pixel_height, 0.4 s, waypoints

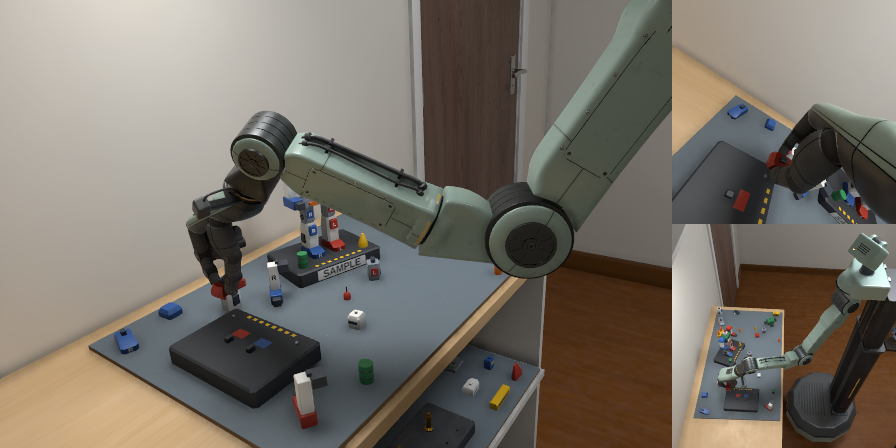R -211 373 762, -3 100 3, -70 -5 71, 11, tips 19 33 149, 21 73 150, 8 54 76, -14 51 68. Base. Camera 476, -3 36 93, 100 8 0

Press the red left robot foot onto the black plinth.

R222313079499498500489t502522494i503481493m500500500r500500500 B500500500
